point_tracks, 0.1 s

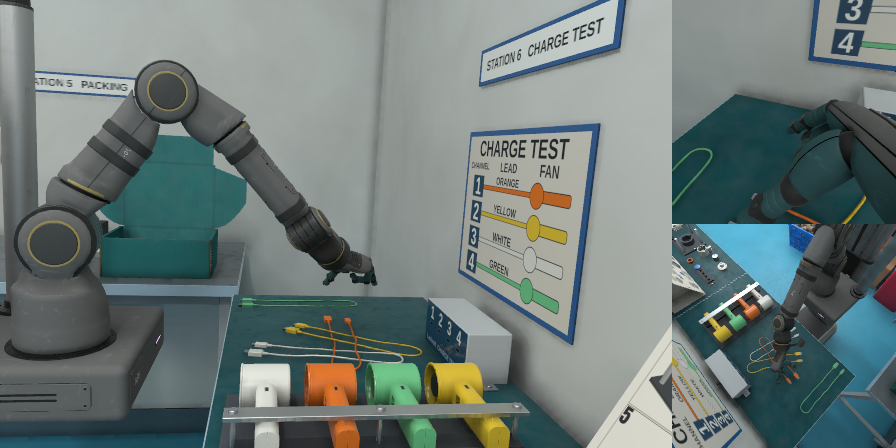R 31 118 1060, -13 62 78, 99 3 15, 61, tips 13 -11 103, 13 89 104, 5 37 63. Base. Camera 356, 5 -99 -14
0: (360.3, 247.0, 0.967)
1: (330.6, 280.7, 1.054)
2: (369.5, 281.2, 1.066)
3: (0.013, -0.011, 0.103)
4: (0.013, 0.089, 0.104)
5: (0.005, 0.037, 0.063)
base: (0.000, 0.000, 0.000)

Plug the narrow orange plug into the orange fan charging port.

0: (359.8, 249.3, 0.967)
1: (332.9, 282.8, 1.055)
2: (366.4, 283.3, 1.065)
3: (0.013, -0.002, 0.103)
4: (0.012, 0.079, 0.103)
